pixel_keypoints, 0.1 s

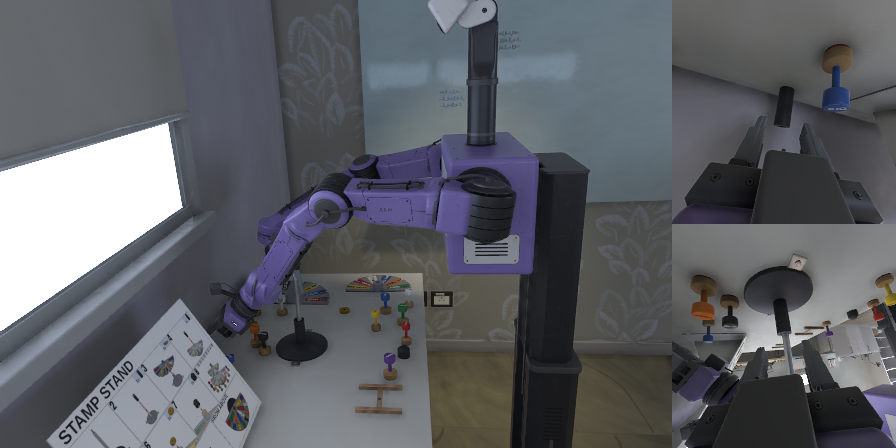R -122 191 1360, 32 82 -48, 93 -17 32, 49. L -323 295 1251, -72 69 12, 13 30 -95, 49. Base. Camera 730, -7 -95 -31

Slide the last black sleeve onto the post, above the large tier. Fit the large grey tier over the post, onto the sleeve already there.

R443549502445610504468600508 L403628502 B500500500
